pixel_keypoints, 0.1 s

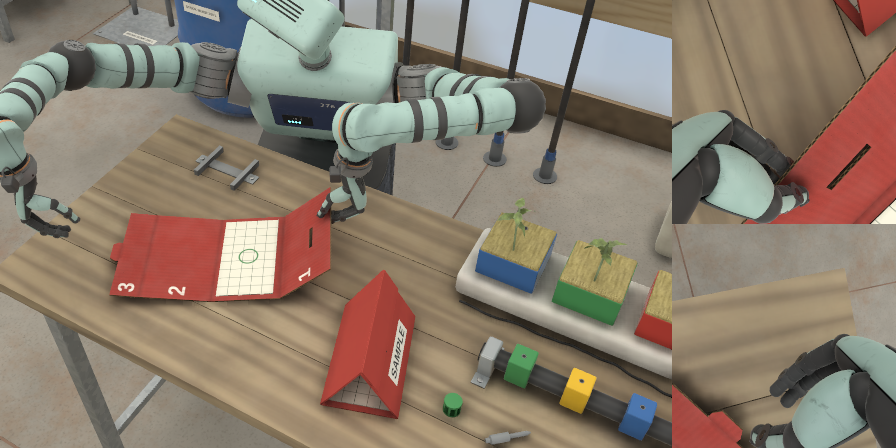R -465 1 1307, 77 44 46, -64 54 54, 26, tips 13 20 105, 18 58 106, 4 59 106. L -19 -15 1351, -71 46 52, -70 -53 -48, 0, tips 13 -32 104, 18 -44 106, 1 -44 105. Base. Camera 1027, 0 -70 -71

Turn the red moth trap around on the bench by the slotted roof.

R166452500238490501228508499t500500501i500500500m500500500 L538437500484481499493492501t500501500i500498500m500498500 B500500500
